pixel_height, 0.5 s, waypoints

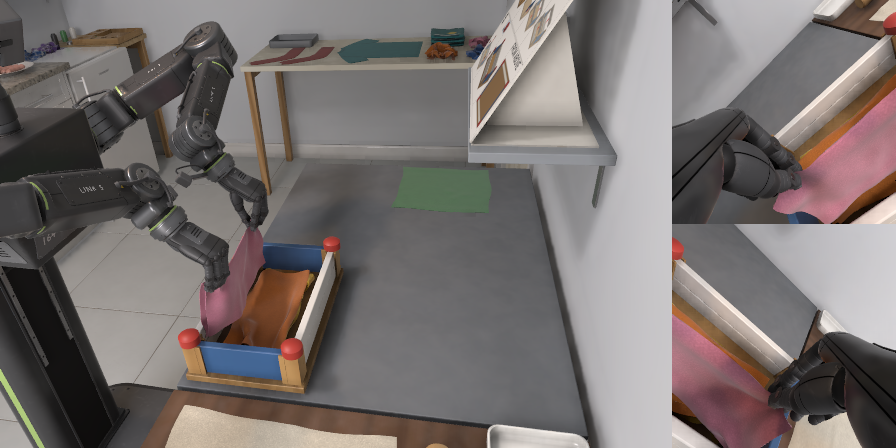R -245 543 729, 0 100 0, 98 0 -21, 0, tips 13 38 105, 18 46 107, 2 40 105, -11 38 103, -23 40 91. L -206 542 905, -1 100 1, -98 -1 21, 0, tips 13 -34 105, 19 -42 106, 3 -41 106, -10 -38 103, -24 -40 91. Base. Camera 713, -4 52 85, 100 7 0

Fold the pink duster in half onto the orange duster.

R217279171500499500500t504529483i498477490m502493495r500501500l500500500 L252224171t504468483i496519491m501511494r500500500l500500500
